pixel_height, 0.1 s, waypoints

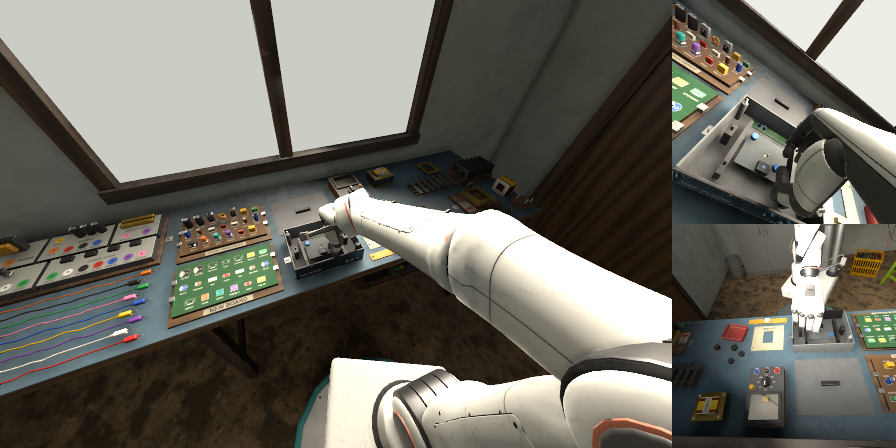R -16 565 470, -1 100 4, -28 -4 96, 7, tips 24 47 155, 25 88 157, 9 62 105, -14 57 93, -30 56 84. Base. Head 4 45. Camera 606, 0 71 70, 100 0 0

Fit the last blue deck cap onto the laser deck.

R329244027499500500501t500499500i500500500m500499501r500501499l500500500 B500500500 E505499
